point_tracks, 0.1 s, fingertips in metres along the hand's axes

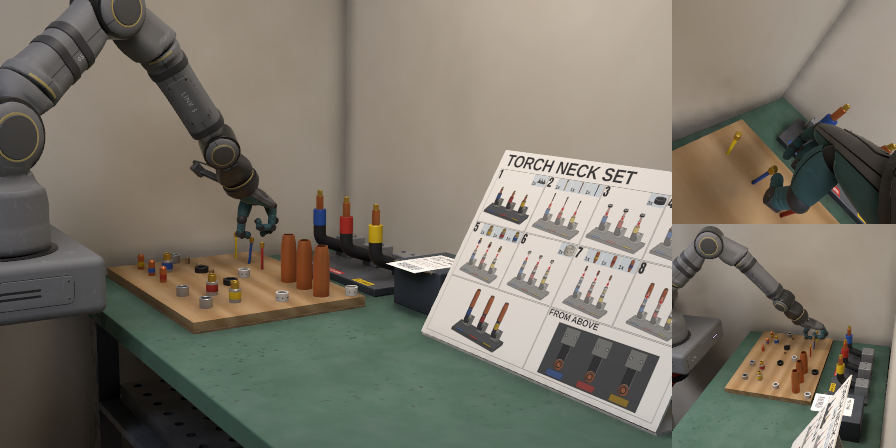R -150 27 1669, -12 94 31, 76 -11 64, 12, tips 14 22 91, 15 57 92, 5 36 63. Base. Camera 396, 1 -98 -18
0: (260.5, 175.9, 1.633)
1: (247.4, 238.8, 1.659)
2: (261.5, 236.6, 1.680)
3 thumb: (0.014, 0.022, 0.091)
4 index: (0.015, 0.057, 0.092)
5 middle: (0.005, 0.036, 0.063)
base: (0.000, 0.000, 0.000)

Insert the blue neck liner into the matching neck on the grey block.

0: (258.2, 179.5, 1.636)
1: (246.2, 242.1, 1.664)
2: (258.1, 240.2, 1.681)
3 thumb: (0.015, 0.025, 0.091)
4 index: (0.015, 0.052, 0.092)
5 middle: (0.006, 0.036, 0.062)
